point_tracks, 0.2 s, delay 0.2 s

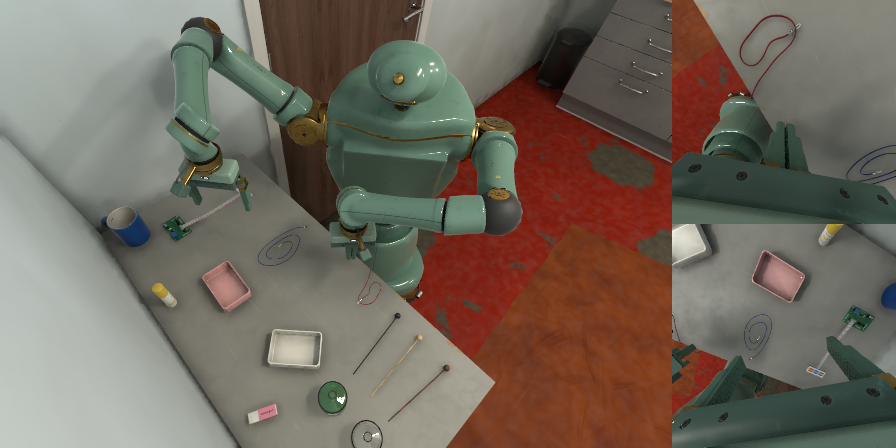R -260 -51 818, 0 58 81, -99 -12 9, 110. L 41 81 961, 0 58 81, -100 4 -3, 2. Camera 876, 0 -57 -82
0: (206.3, 163.5, 0.720)
1: (249.1, 204.2, 0.812)
2: (194.8, 197.7, 0.824)
10: (352.0, 227.7, 0.863)
11: (346.0, 253.3, 0.960)
12: (354.2, 253.0, 0.961)

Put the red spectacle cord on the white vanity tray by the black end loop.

0: (199.5, 147.8, 0.684)
1: (245.1, 192.3, 0.776)
2: (188.3, 185.6, 0.787)
10: (352.8, 217.8, 0.827)
11: (346.8, 245.5, 0.924)
12: (354.6, 245.1, 0.925)
